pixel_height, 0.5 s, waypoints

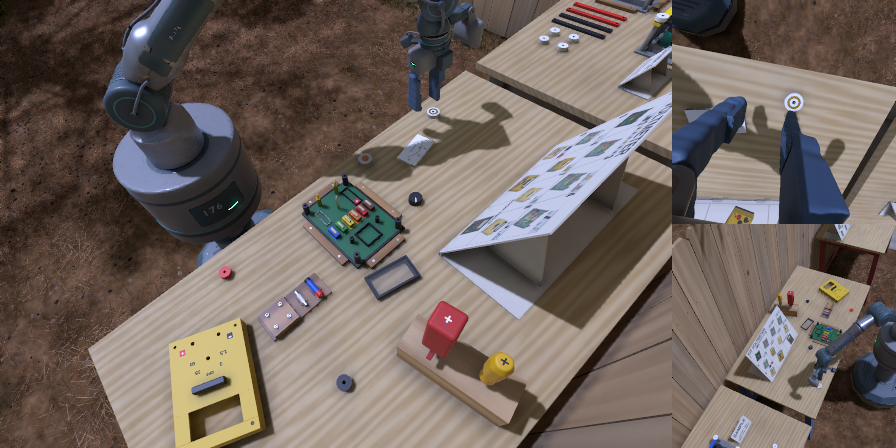R 167 614 764, 7 100 4, 83 -8 55, 47. Base. Camera 697, -11 84 54, 99 13 0

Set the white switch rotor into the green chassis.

R438097041501486500500 B500500500
